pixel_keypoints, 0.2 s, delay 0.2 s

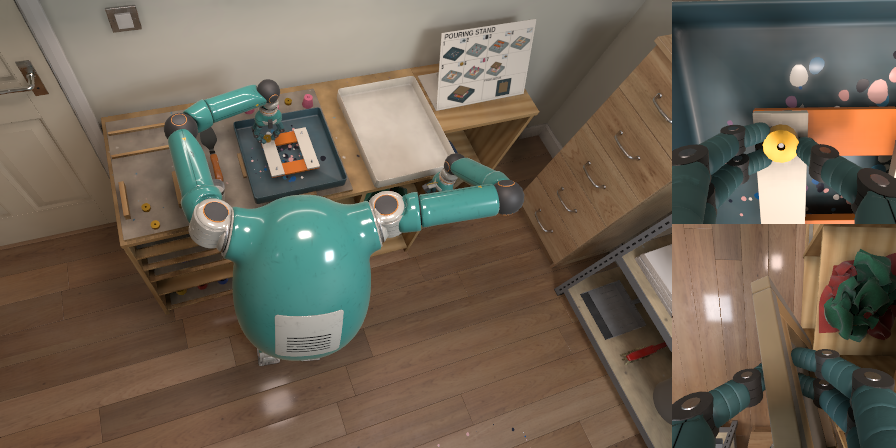R 360 -90 1785, -13 45 89, -38 -85 37, 9, tips 0 -13 144, 12 13 145, -12 12 145. L -240 -307 1713, -13 45 88, 96 -16 22, 18, tips 0 17 145, 12 -19 147, -12 -16 146. Base. Camera 1476, 13 -45 -88

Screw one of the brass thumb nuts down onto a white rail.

R606437500597465501595460499t500519491i500481491m500486494 L432337500434373496428367504t500485494i500513496m500510496 B500500500
